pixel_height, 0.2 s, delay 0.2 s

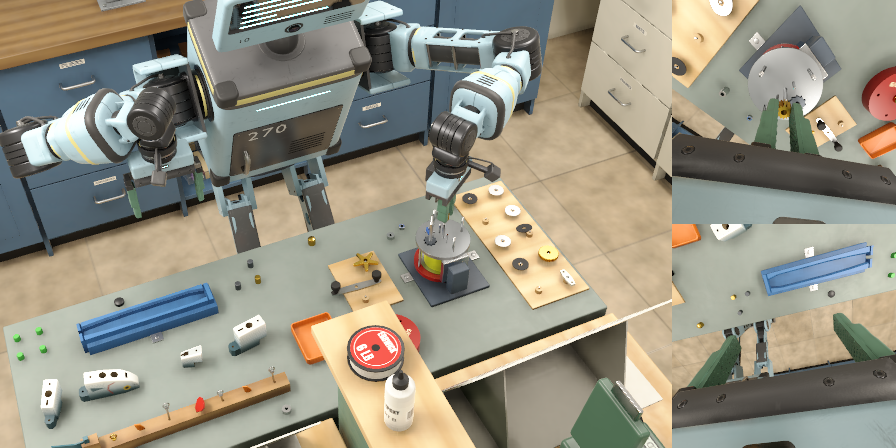R -338 1136 1191, -1 100 -1, -93 -1 -38, 110. L 201 1263 1281, 0 100 0, -53 0 -85, 14. Base. Camera 1424, -1 71 70, 100 2 0

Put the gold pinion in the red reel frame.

R168200288 L445213158500501500486 B500500500
